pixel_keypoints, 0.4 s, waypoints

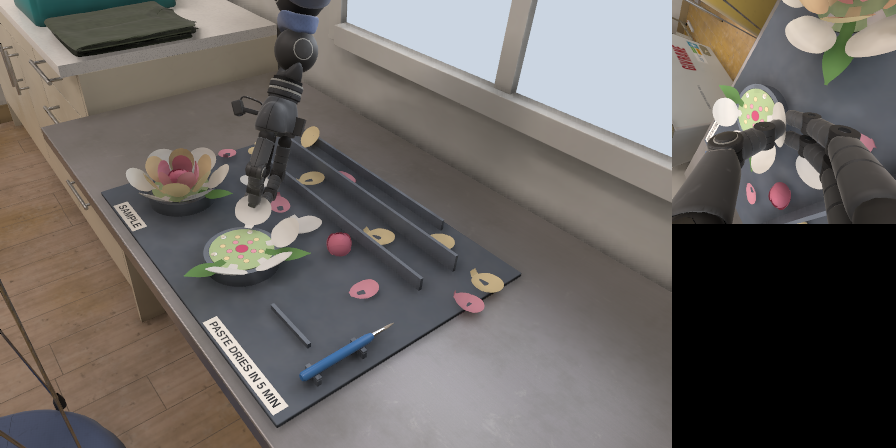R -142 -51 990, -28 96 9, 13 -6 99, 0, tips 0 -9 176, 15 10 178, -15 10 178. Base. Camera 634, 3 -80 -60

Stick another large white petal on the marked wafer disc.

R439366504419462502423462507t500503499i500498499m500498499 B500500500
